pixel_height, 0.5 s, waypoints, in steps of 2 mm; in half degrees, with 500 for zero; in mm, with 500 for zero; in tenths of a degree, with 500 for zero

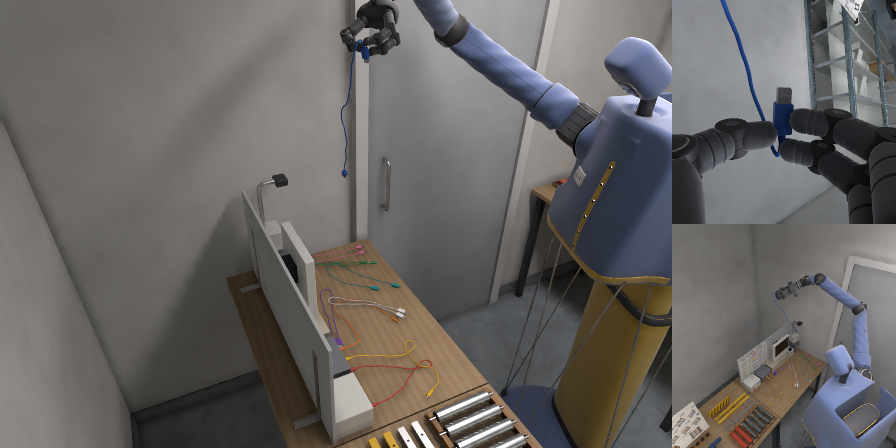R 62 310 1219, -29 42 -86, 92 -11 -37, 6, tips 0 -18 160, 15 14 160, -15 7 162. Base. Camera 1389, -2 56 83, 100 3 0

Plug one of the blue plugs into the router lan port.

R364048539500500500494t500515491i500490495m500487493
